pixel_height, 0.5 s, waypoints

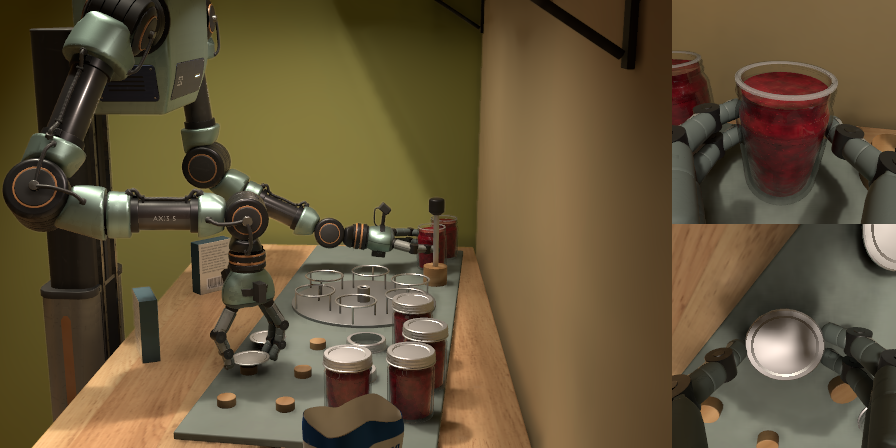R -145 543 1377, 0 100 0, 81 0 58, 59, tips 0 -39 146, 12 38 147, -12 38 146. L 214 514 1972, 99 13 1, 1 0 -100, 61, tips 0 39 145, 12 -39 146, -12 -40 146. Base. Camera 587, 0 23 97, 100 1 0

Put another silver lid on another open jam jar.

R298313102499440497485t500503500i500497500m500499500 L421230111500516499485t500463488i500530493m500531493 B500501500
